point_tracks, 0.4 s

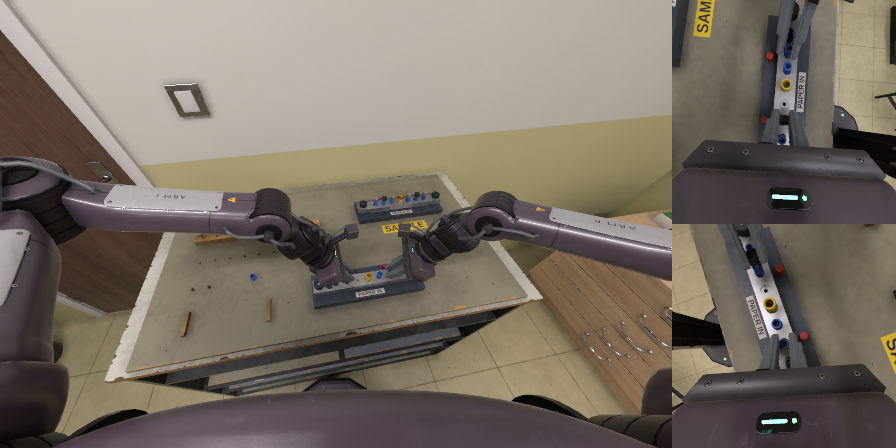R 148 127 606, -50 52 69, 9 -76 64, 13. L 31 128 575, 50 49 72, 17 75 -63, 13. Base. Head -2 50. Camera 623, 0 -64 -77
0: (424.1, 250.7, 0.523)
1: (390.2, 275.7, 0.595)
2: (389.3, 264.7, 0.617)
10: (322.0, 255.0, 0.489)
11: (348.6, 278.8, 0.565)
12: (346.0, 267.4, 0.585)
base: (0.000, 0.000, 0.000)
head: (-0.029, 0.868)

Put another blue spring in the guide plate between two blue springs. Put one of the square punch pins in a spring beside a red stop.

0: (424.0, 250.7, 0.523)
1: (390.0, 273.5, 0.600)
2: (389.5, 266.8, 0.612)
10: (322.0, 256.5, 0.493)
11: (347.6, 277.9, 0.573)
12: (346.0, 270.9, 0.585)
